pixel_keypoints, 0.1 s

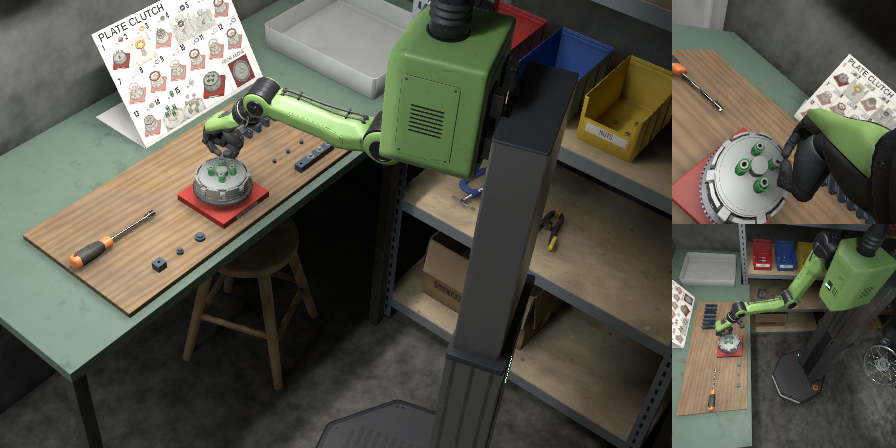R -258 -153 2114, -4 73 69, -87 -37 34, 0, tips 14 36 106, 19 53 109, 6 44 70, -10 41 62. Base. Camera 2317, 4 -73 -69

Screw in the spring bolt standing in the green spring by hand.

R384336500390401500383397500t504498500i499503500m500500499r500500499 B500500500
